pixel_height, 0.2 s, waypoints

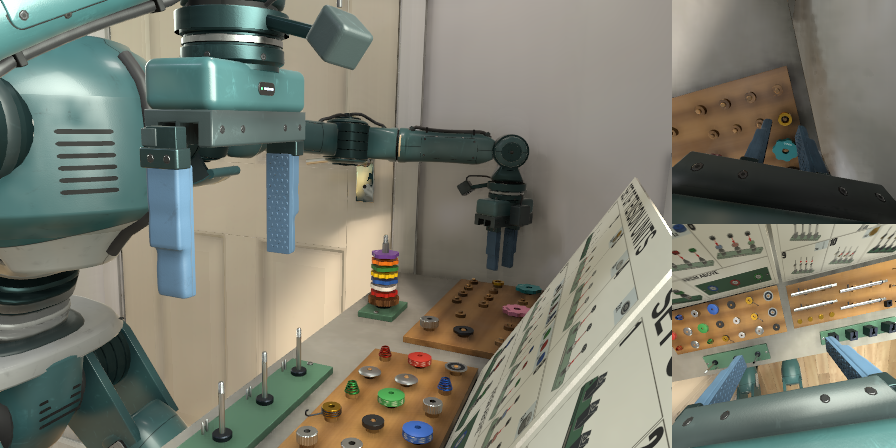R -65 91 370, 0 100 0, -41 0 -91, 110. L 315 266 1046, -2 100 -1, 81 2 59, 34. Base. Camera 326, 0 19 98, 100 -2 0

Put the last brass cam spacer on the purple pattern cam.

R234252235 L499264054501500499500 B500500500
